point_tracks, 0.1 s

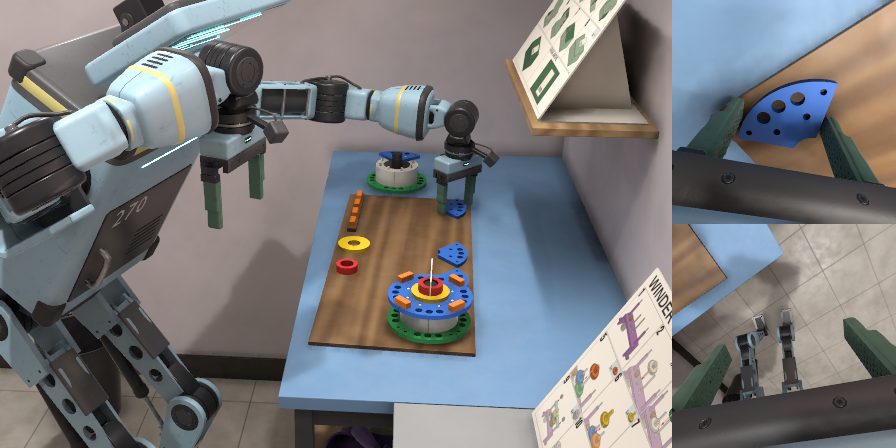R -148 -29 1320, 0 91 42, -42 38 -83, 110. L 277 -47 2056, -1 90 43, -79 26 -56, 76. Base. Camera 841, 0 -91 -42
0: (231.9, 127.3, 1.269)
1: (256.8, 188.7, 1.373)
2: (212.5, 220.3, 1.266)
10: (457.9, 154.5, 2.004)
11: (439.3, 207.8, 2.029)
12: (468.7, 197.9, 2.082)
base: (0.000, 0.000, 0.000)

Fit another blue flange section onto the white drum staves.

0: (231.9, 127.2, 1.269)
1: (256.8, 188.7, 1.373)
2: (212.5, 220.3, 1.266)
10: (457.7, 154.4, 2.005)
11: (441.1, 207.1, 2.033)
12: (466.9, 198.3, 2.080)
